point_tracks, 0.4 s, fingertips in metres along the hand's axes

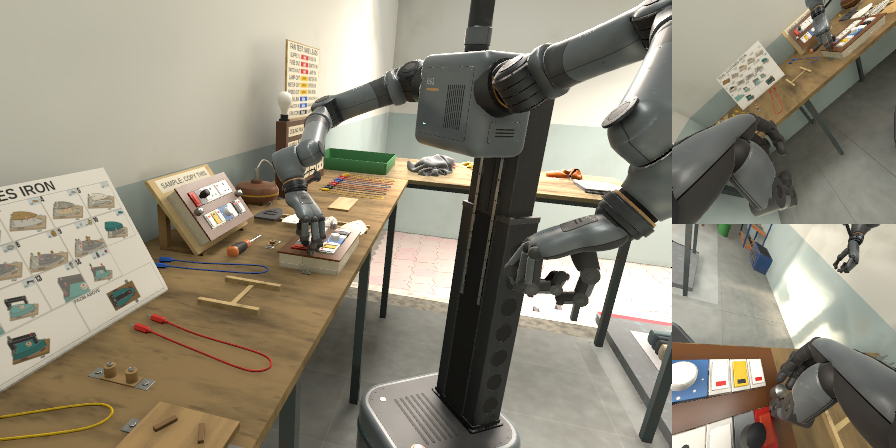R -67 51 1136, -7 95 31, 54 29 -79, 23, tips 17 27 123, 25 66 125, 6 66 124, -13 40 66. L 280 105 593, -6 95 30, 95 15 -29, 11, tips 17 -27 108, 26 -66 109, 6 -44 75, -13 -40 67. Base. Camera 463, 6 -95 -30
0: (311.4, 197.7, 1.099)
1: (305.0, 240.1, 1.153)
2: (313.2, 245.5, 1.119)
3 thumb: (0.017, 0.027, 0.123)
4 index: (0.025, 0.066, 0.125)
5 middle: (0.006, 0.066, 0.124)
6 ring: (-0.013, 0.040, 0.066)
10: (562.7, 215.5, 0.557)
11: (556.0, 303.2, 0.589)
12: (531.2, 298.6, 0.598)
13 thumb: (0.017, -0.027, 0.108)
14 index: (0.026, -0.066, 0.109)
15 middle: (0.006, -0.044, 0.075)
16 ring: (-0.013, -0.040, 0.067)
base: (0.000, 0.000, 0.000)

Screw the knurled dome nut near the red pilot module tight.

0: (312.1, 196.9, 1.099)
1: (301.7, 241.4, 1.137)
2: (318.2, 243.0, 1.133)
4 index: (0.025, 0.067, 0.124)
6 ring: (-0.013, 0.040, 0.067)
10: (562.8, 215.7, 0.557)
11: (556.1, 303.4, 0.589)
12: (531.3, 298.8, 0.598)
